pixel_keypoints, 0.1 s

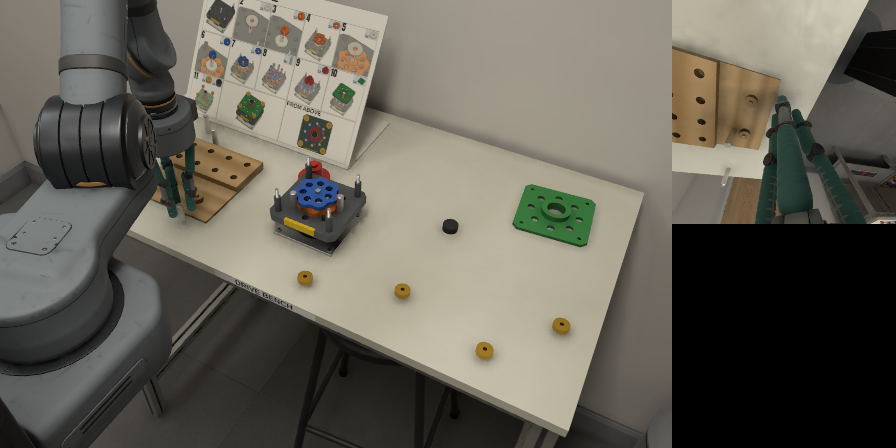R -278 -37 1105, 0 72 69, 52 59 -62, 24. Base. Camera 781, 0 -73 -69

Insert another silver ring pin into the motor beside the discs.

R331387500341462495346475505
